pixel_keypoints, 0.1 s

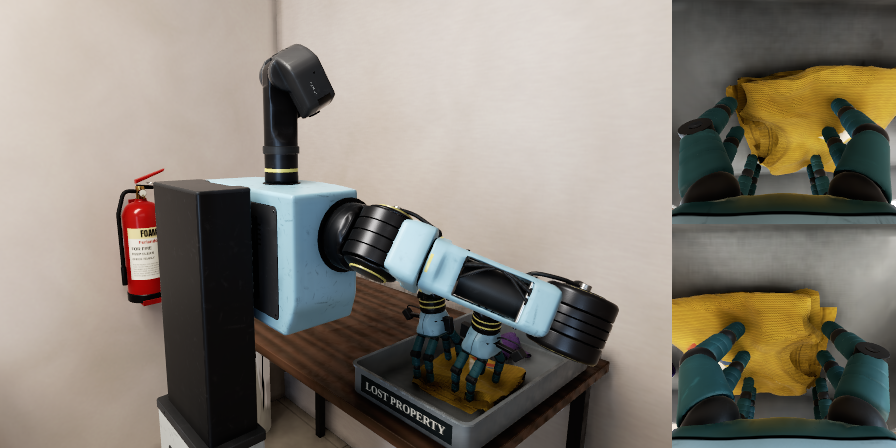R 303 341 991, -5 94 33, -76 18 -62, 79, tips 19 -48 131, 19 47 131, -19 47 131, -19 -49 131. L 240 328 1064, 13 99 11, 77 -17 62, 98, tips 18 57 131, 19 -57 132, -19 -55 131, -19 54 132. Base. Camera 562, 0 -98 -18

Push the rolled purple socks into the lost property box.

R648650498654708502624737493t500491500i500510500m500510500r500492500 L597623500619684502585712496t500505500i500495499m500493500r500508499 B500500500
